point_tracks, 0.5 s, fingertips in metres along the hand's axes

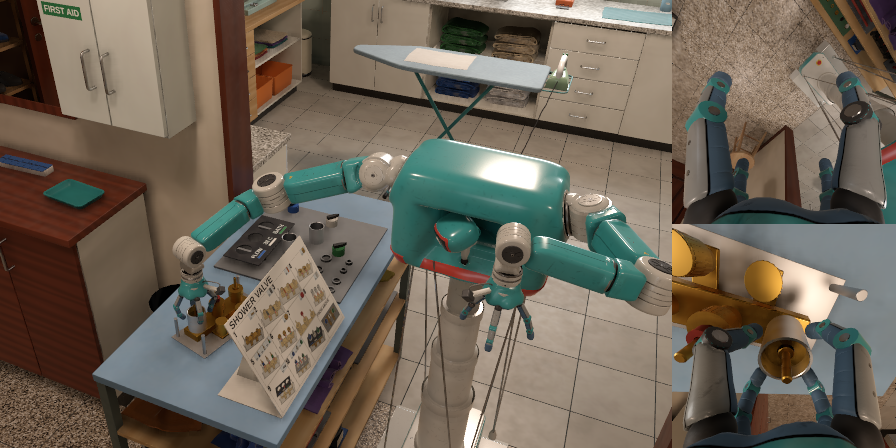R -401 254 1883, -3 84 55, -91 21 -36, 62, tips 0 -38 123, 38 0 123, 0 38 123, -38 0 123. L 348 219 1418, -2 83 55, -91 -24 33, 126, tips 0 73 123, 73 0 123, 0 -73 123, -73 0 123. Base. Camera 1348, 2 -83 -55
0: (191.6, 278.2, 1.818)
1: (209.5, 307.6, 1.898)
2: (181.4, 314.8, 1.868)
3 thumb: (0.000, -0.038, 0.123)
4 index: (0.038, 0.000, 0.123)
5 middle: (0.000, 0.038, 0.123)
6 ring: (-0.038, 0.000, 0.123)
10: (504.5, 280.5, 1.352)
11: (462.5, 314.2, 1.443)
12: (529.5, 334.0, 1.394)
13 thumb: (0.000, 0.073, 0.123)
14 index: (0.073, 0.000, 0.123)
15 middle: (0.000, -0.073, 0.123)
16 ring: (-0.073, 0.000, 0.123)
base: (0.000, 0.000, 0.000)

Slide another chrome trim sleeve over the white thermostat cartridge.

0: (201.0, 257.5, 1.812)
1: (219.2, 287.7, 1.893)
2: (189.2, 295.1, 1.861)
3 thumb: (0.000, -0.041, 0.123)
4 index: (0.039, 0.000, 0.123)
5 middle: (0.000, 0.041, 0.123)
6 ring: (-0.039, 0.000, 0.123)
10: (504.5, 280.5, 1.352)
11: (462.6, 314.2, 1.443)
12: (529.5, 334.0, 1.394)
